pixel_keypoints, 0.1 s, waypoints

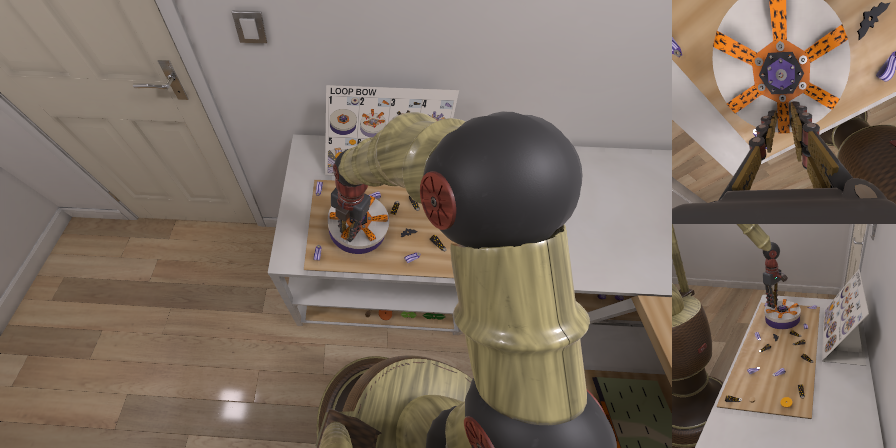R 36 19 871, 0 50 86, 84 47 -27, 23. Base. Camera 849, 0 -51 -86

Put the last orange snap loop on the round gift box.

R513475499504501501518514498 B500500500
